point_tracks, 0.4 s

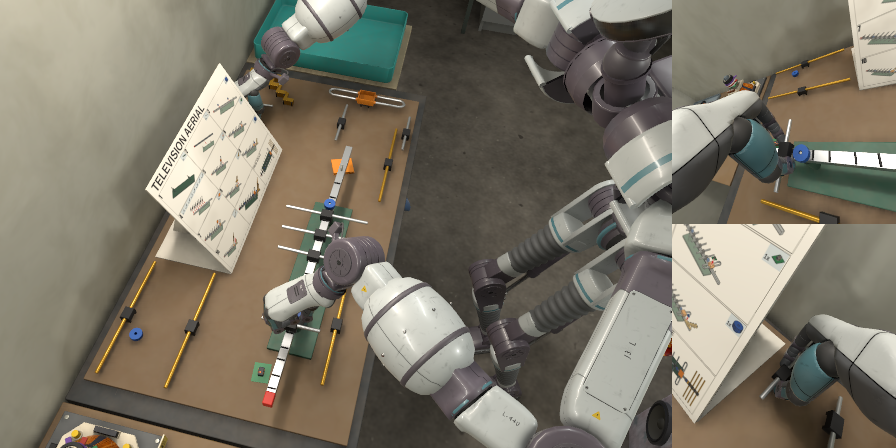R -262 -278 1548, -2 73 69, -99 9 -12, 14, tips 20 34 153, 25 81 155, 9 56 79. L -93 203 1107, -4 60 80, 95 -22 21, 14, tips 21 -33 153, 23 -80 154, 9 -55 79. Base. Camera 1119, 5 -59 -80
0: (239.3, 88.3, 1.465)
1: (249.5, 125.6, 1.550)
2: (237.5, 126.3, 1.546)
3: (0.020, 0.034, 0.153)
4: (0.025, 0.081, 0.155)
5: (0.009, 0.056, 0.079)
10: (287.6, 293.5, 1.011)
11: (297.4, 320.2, 1.111)
12: (281.3, 324.4, 1.104)
13: (0.021, -0.033, 0.153)
14: (0.023, -0.080, 0.154)
15: (0.009, -0.055, 0.079)
base: (0.000, 0.000, 0.000)

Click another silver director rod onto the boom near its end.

0: (239.3, 88.4, 1.466)
1: (247.0, 125.8, 1.549)
2: (240.0, 126.2, 1.547)
3: (0.025, 0.062, 0.144)
4: (0.028, 0.054, 0.145)
5: (0.009, 0.056, 0.078)
10: (288.0, 297.8, 1.024)
11: (294.4, 324.6, 1.123)
12: (285.0, 327.0, 1.118)
13: (0.027, -0.074, 0.137)
14: (0.031, -0.042, 0.137)
